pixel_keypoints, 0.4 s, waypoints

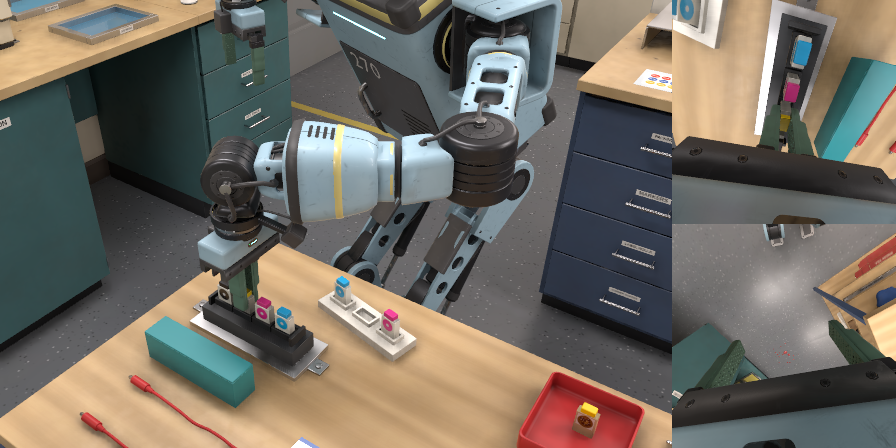R -175 -297 1340, 0 82 57, 53 48 -70, 110. L -129 104 1008, 1 82 57, -59 46 -67, 11. Camera 724, 0 -82 -57

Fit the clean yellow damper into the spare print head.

R403172500393250500423283500 L402509502405616506415605498
